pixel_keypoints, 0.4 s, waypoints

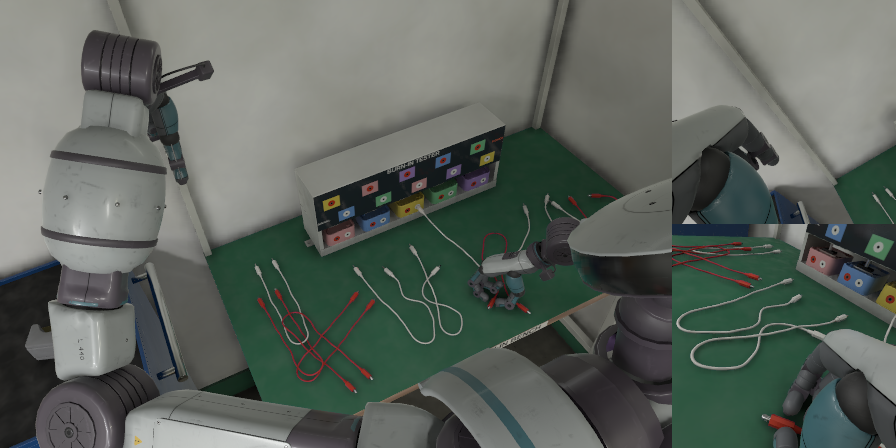R 388 196 1412, -6 85 52, -82 -34 46, 5, tips 24 40 133, 26 76 135, 9 55 92. L -280 -125 952, 8 68 72, 43 63 -64, 84, tips 22 14 152, 22 -126 154, 8 -55 93. Base. Camera 1190, -8 -68 -73

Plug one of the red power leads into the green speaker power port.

R664558501656618502650614500t500504500i501492500m500500500 L311298499341415500327363499t500500500i500496498m500501500 B500500500
